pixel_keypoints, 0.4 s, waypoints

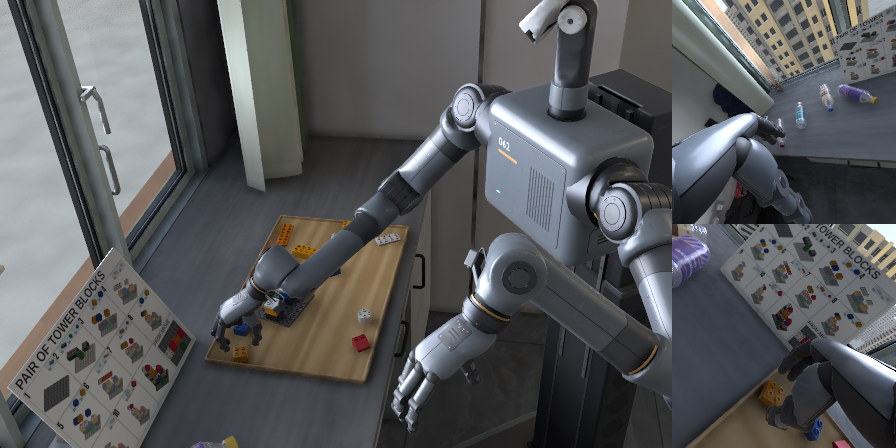R -217 267 1704, 6 82 57, -99 10 -5, 49, tips 17 14 123, 26 79 125, 6 79 125, -13 40 66. L 145 239 1065, 7 81 58, 91 -29 31, 96, tips 17 13 122, 29 -106 123, 6 -107 125, -18 -107 121. Base. Camera 1240, -7 -82 -58

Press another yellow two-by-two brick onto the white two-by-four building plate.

R398619505421676505388681504t500500500i500501500m500501500r500500500 L601657500 B500500500
